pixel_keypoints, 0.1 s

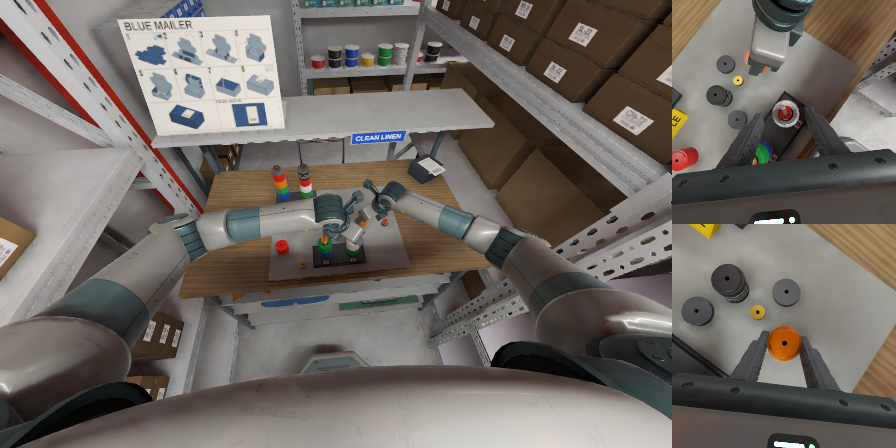R 114 -24 945, -24 25 94, 82 -46 34, 49. L 54 40 767, 28 27 92, 76 52 -38, 66. Base. Head -5 54. Camera 799, 0 -58 -81

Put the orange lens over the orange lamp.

R536470459519489466530481462 L497493445518517454497498454 B500500500
